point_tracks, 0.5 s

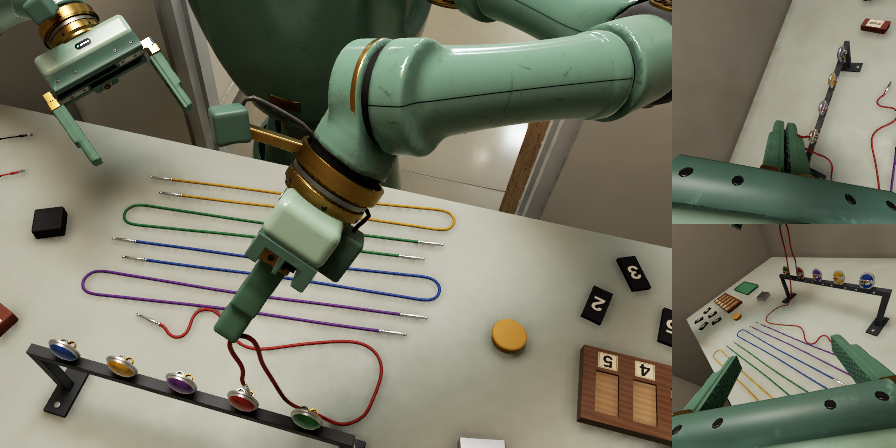R -229 -113 712, 58 82 -5, -80 55 -24, 110. L -79 75 478, -57 78 28, 8 -28 96, 3. Camera 699, 0 -59 -81
0: (80.3, 43.2, 0.718)
1: (185.9, 98.1, 0.728)
2: (87.7, 155.4, 0.696)
10: (319.6, 197.5, 0.445)
11: (237.1, 312.6, 0.489)
12: (230.2, 325.3, 0.467)

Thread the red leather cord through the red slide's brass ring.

0: (80.4, 43.2, 0.718)
1: (185.9, 98.1, 0.728)
2: (87.7, 155.4, 0.696)
10: (319.1, 216.9, 0.459)
11: (239.1, 326.9, 0.504)
12: (232.2, 340.4, 0.481)
